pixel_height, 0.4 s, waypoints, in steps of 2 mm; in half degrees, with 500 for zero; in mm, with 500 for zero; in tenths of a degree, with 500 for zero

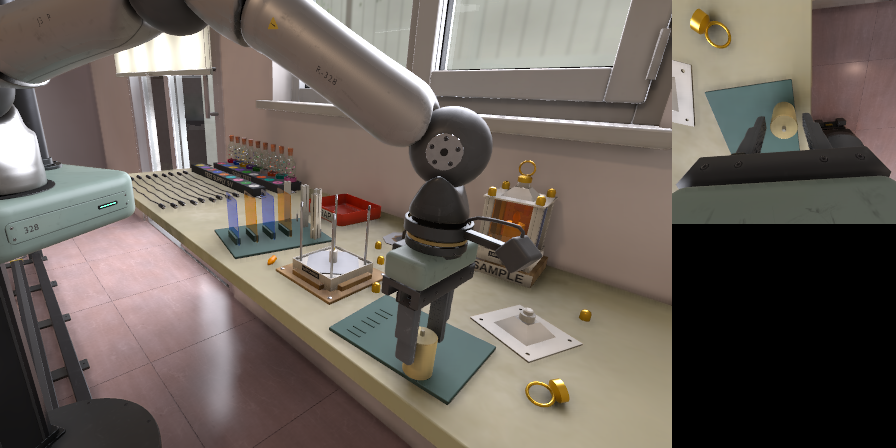R 113 264 354, 0 100 0, -73 0 -68, 51. Base. Camera 1052, 2 33 94, 100 -5 0

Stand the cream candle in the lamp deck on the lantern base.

R420339394500500500492 B500500500
